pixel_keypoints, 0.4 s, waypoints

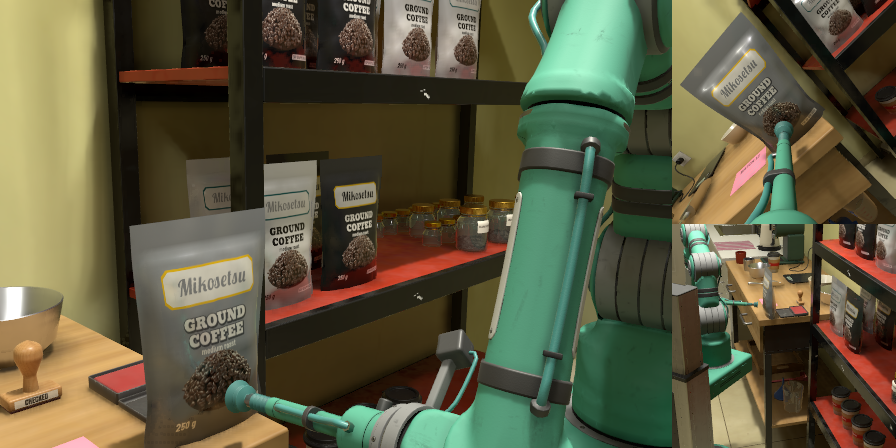R -100 176 673, -71 0 71, 63 47 62, 0. Camera 351, 1 -98 -18

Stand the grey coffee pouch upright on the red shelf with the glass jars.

R462777532380739528393747527
